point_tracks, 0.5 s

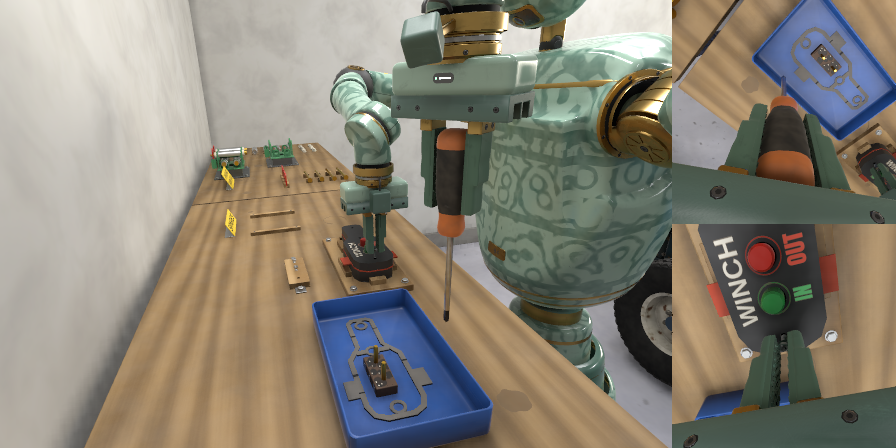R 72 39 716, 6 93 35, 97 -13 19, 8. L 110 -26 368, 5 93 36, -69 -23 69, 29. Base. Camera 375, -5 -93 -35
0: (372.5, 181.1, 0.673)
1: (366.5, 245.4, 0.713)
2: (381.1, 243.3, 0.718)
10: (458.9, 58.5, 0.325)
11: (429.1, 191.4, 0.385)
12: (475.3, 200.6, 0.351)
base: (0.000, 0.000, 0.000)

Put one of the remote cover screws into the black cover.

0: (372.4, 187.7, 0.678)
1: (367.1, 251.2, 0.718)
2: (380.5, 249.2, 0.723)
10: (458.9, 58.1, 0.325)
11: (441.9, 193.5, 0.375)
12: (460.8, 197.3, 0.361)
